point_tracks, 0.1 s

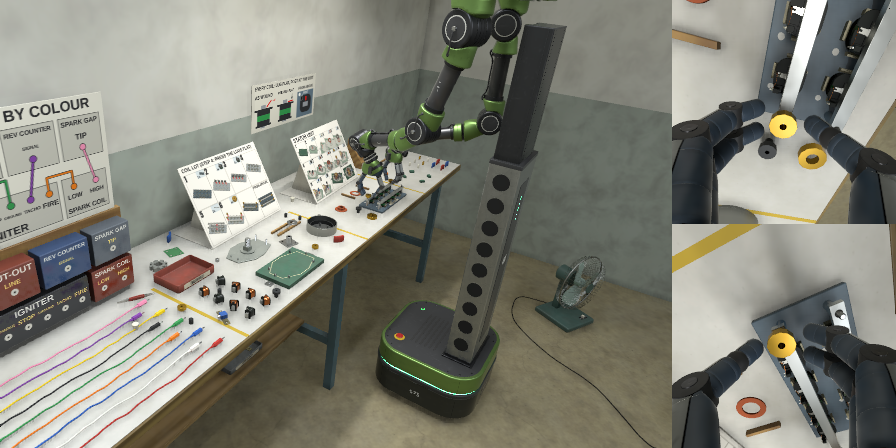R 258 -210 2373, -7 90 43, 66 36 -65, 35, tips 0 -27 146, 12 25 146, -12 24 147. L 143 -134 2195, -10 89 45, 92 25 -28, 35, tips 0 27 145, 12 -25 146, -12 -25 146. Base. Camera 914, 9 -89 -45
0: (393.1, 153.5, 2.322)
1: (385.8, 176.3, 2.391)
2: (394.4, 179.9, 2.355)
3: (0.000, -0.027, 0.146)
4: (0.012, 0.025, 0.146)
5: (-0.012, 0.024, 0.147)
10: (371.8, 166.1, 2.141)
11: (374.0, 193.6, 2.188)
12: (362.1, 190.6, 2.203)
13: (0.000, 0.027, 0.145)
14: (0.012, -0.025, 0.146)
15: (-0.012, -0.025, 0.146)
base: (0.000, 0.000, 0.000)

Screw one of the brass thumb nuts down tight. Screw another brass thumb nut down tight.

0: (393.5, 153.5, 2.322)
1: (384.4, 176.6, 2.385)
2: (395.5, 179.3, 2.364)
3: (0.000, -0.028, 0.146)
5: (-0.012, 0.026, 0.146)
10: (371.7, 166.0, 2.141)
11: (374.4, 192.2, 2.200)
12: (362.0, 191.9, 2.191)
14: (0.012, -0.026, 0.147)
